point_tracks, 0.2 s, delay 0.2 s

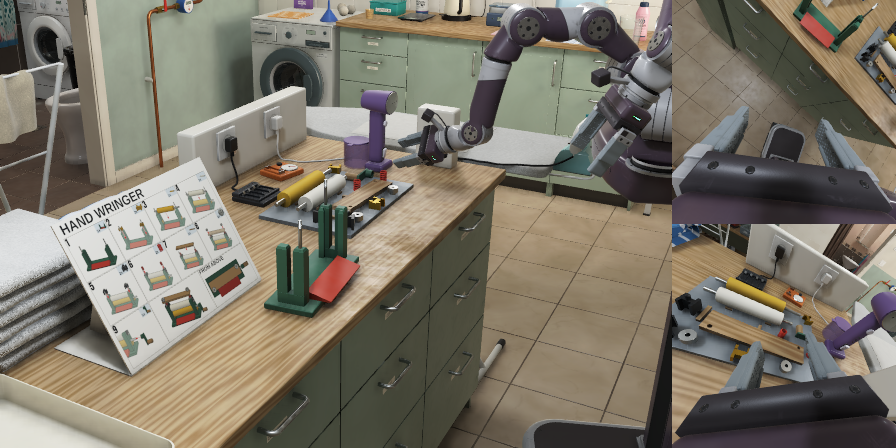R 173 -186 2115, -77 18 61, 22 -83 52, 58. L 458 -126 1464, -48 74 46, -4 -55 84, 94. Base. Camera 836, 0 -92 -40
0: (440.0, 141.0, 2.042)
1: (398.3, 163.7, 2.095)
2: (403.6, 140.4, 2.135)
10: (630.9, 99.3, 1.408)
11: (578.7, 138.8, 1.511)
12: (597.7, 168.8, 1.416)
base: (0.000, 0.000, 0.000)

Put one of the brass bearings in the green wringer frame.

0: (417.7, 147.9, 2.040)
1: (376.5, 173.1, 2.082)
2: (386.9, 161.2, 2.141)
10: (631.3, 99.8, 1.407)
11: (579.0, 139.7, 1.510)
12: (598.6, 169.6, 1.414)
